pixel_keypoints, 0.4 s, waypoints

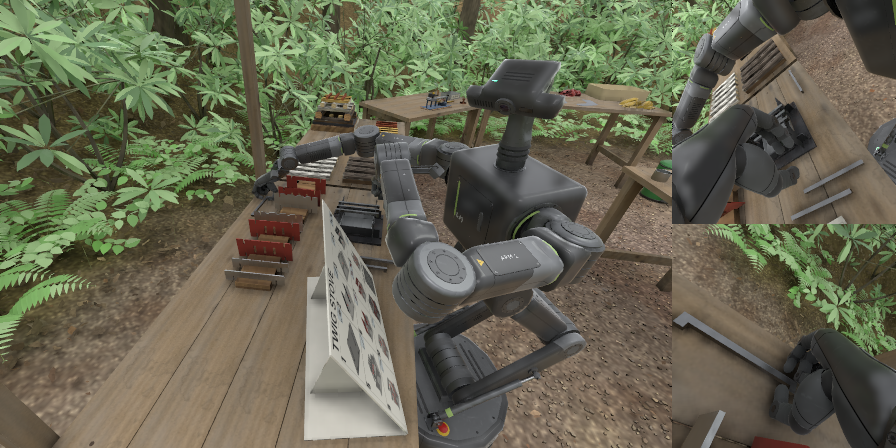R -291 -98 1277, -4 83 56, -97 -16 17, 8, tips 17 30 106, 18 63 107, 6 43 74, -10 40 66, -21 39 60. L 147 -41 857, -3 80 59, -17 58 -80, 24, tips 15 -28 124, 24 -66 125, 6 -66 125, -10 -40 66, -21 -39 59. Base. Camera 644, 4 -83 -56

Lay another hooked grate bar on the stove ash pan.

R427425501432465501429464500t500505500i500496501m500500499r500499500l500500500 L557418500551482504552471496t501499500i500500500m500501499r500500500l500500500 B500500500
